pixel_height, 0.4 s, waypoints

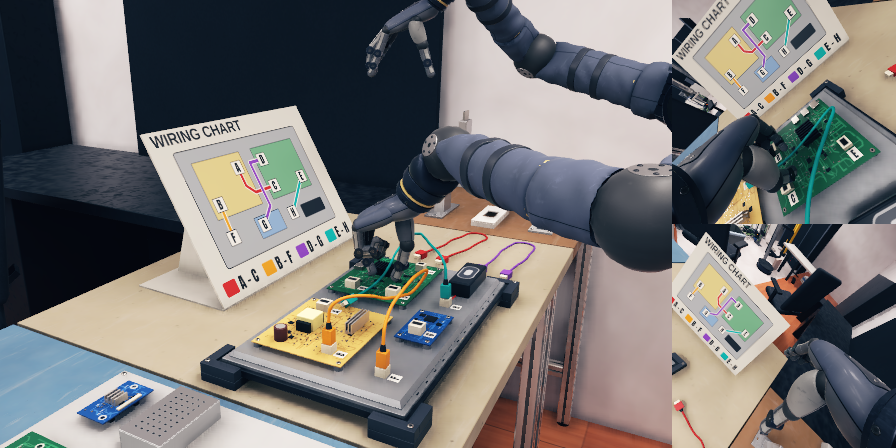R 127 85 1246, 0 100 0, -96 0 28, 96, tips 15 -12 123, 21 106 124, 4 106 125, -13 107 122, -28 104 102. L 72 356 874, 0 100 0, 82 0 -57, 14, tips 15 -26 124, 15 -67 125, 7 -43 74, -10 -40 66, -22 -40 58. Camera 425, 0 31 95, 100 0 0

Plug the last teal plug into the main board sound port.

R400070340 L383263079500500500501t500500500i500500500m500500500r500500500l500500501
